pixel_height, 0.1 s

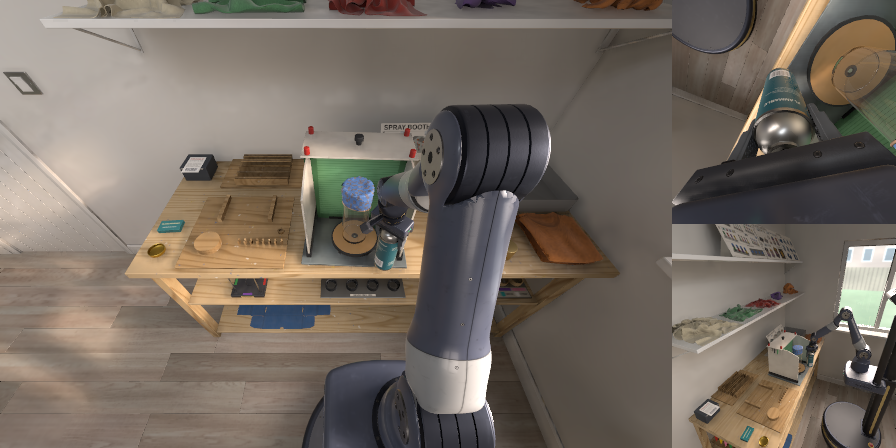R 165 623 486, 12 98 12, -73 1 68, 65. Base. Head 0 49. Camera 786, 0 75 66, 100 0 0

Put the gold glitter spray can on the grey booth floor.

R389238159500503500490 B500500500
